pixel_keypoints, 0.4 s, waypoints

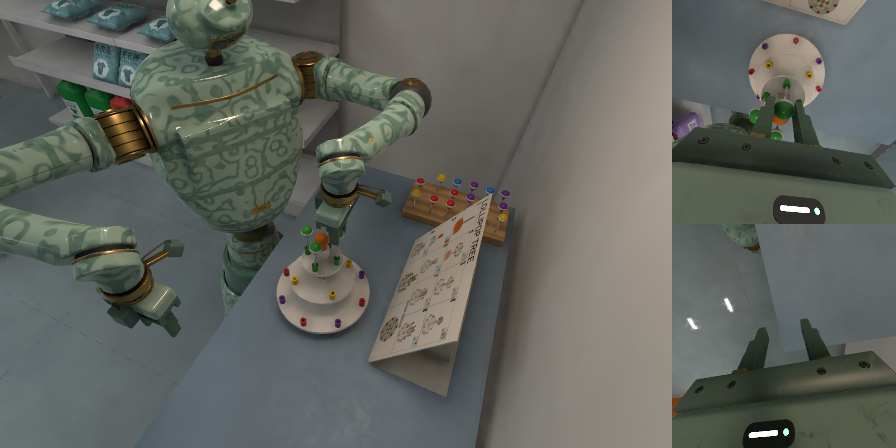R -312 178 657, 0 66 75, 93 27 -24, 45. L 4 21 794, -2 62 79, -41 71 -57, 25. Base. Camera 892, 1 -67 -74

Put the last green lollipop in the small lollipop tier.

R298594500 L502466519498530519504511514 B500500500
